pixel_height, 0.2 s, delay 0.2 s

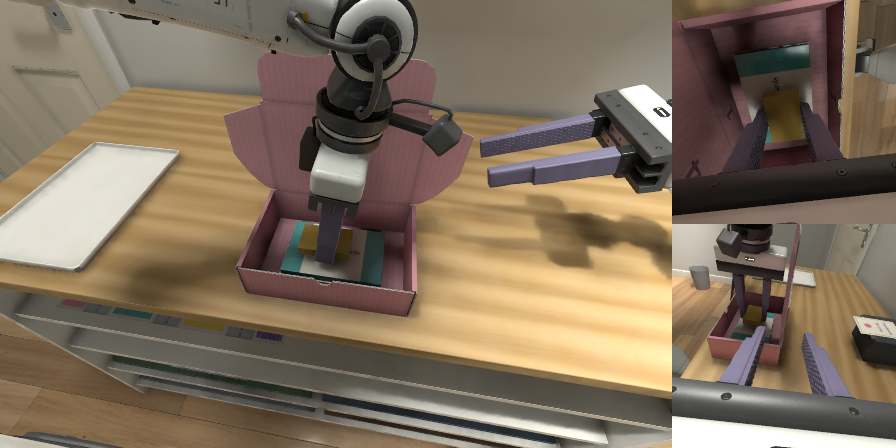R 196 228 311, -93 34 15, 16 0 99, 50. L -10 328 268, -14 99 2, -17 0 -99, 44. Base. Head 10 48. Camera 383, 0 74 67, 100 0 0

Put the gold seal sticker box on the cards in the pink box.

R493160155 L334242045500500500497 B500500500 E499499
